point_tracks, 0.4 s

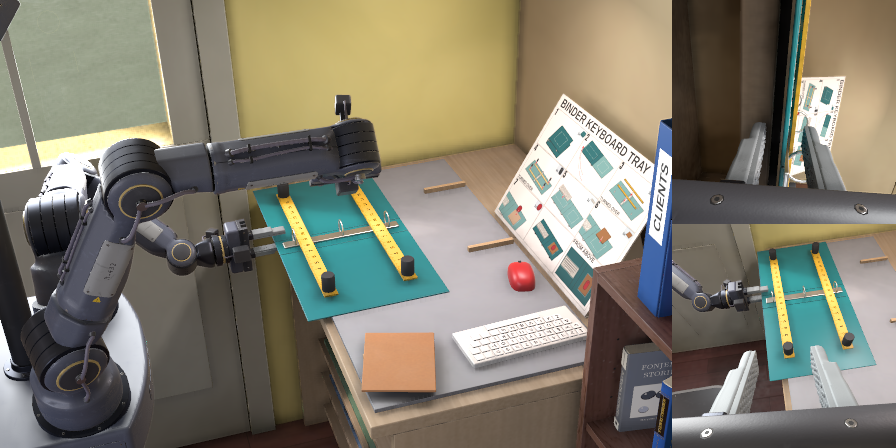R 1 -79 1576, -11 14 98, 98 -14 13, 44. L -126 33 2120, 96 -19 20, -6 -86 -51, 30. Base. Camera 1111, -6 -86 -51
0: (344.2, 161.1, 1.458)
1: (316.8, 178.5, 1.572)
2: (354.2, 173.2, 1.580)
10: (227.0, 247.7, 2.097)
11: (278.2, 228.0, 2.107)
12: (280.3, 246.9, 2.133)
base: (0.000, 0.000, 0.000)

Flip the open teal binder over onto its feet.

0: (344.4, 161.2, 1.458)
1: (316.8, 178.5, 1.572)
2: (354.3, 173.2, 1.581)
10: (226.9, 247.7, 2.096)
11: (278.7, 233.2, 2.114)
12: (279.7, 241.9, 2.126)
